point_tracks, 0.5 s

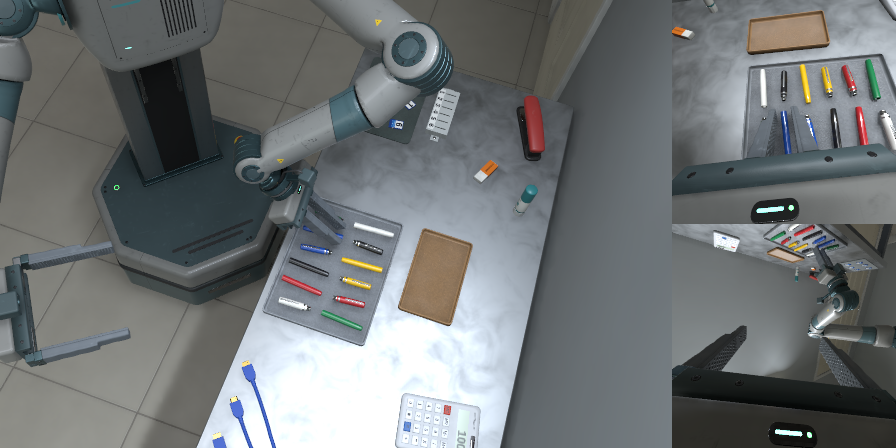R -332 99 1009, 95 -21 25, -29 -88 37, 128. L 0 16 1384, 58 51 63, -25 85 -46, 25. Camera 1263, 6 -46 -89
0: (26.5, 309.0, 0.979)
1: (120.7, 336.4, 0.982)
2: (103.6, 245.0, 1.037)
10: (299.2, 199.3, 1.308)
11: (332.4, 240.5, 1.374)
12: (337.9, 221.5, 1.394)

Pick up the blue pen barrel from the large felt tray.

0: (26.6, 309.0, 0.979)
1: (120.9, 336.4, 0.982)
2: (103.7, 245.1, 1.037)
10: (299.2, 200.7, 1.311)
11: (332.3, 241.7, 1.377)
12: (337.9, 222.7, 1.398)
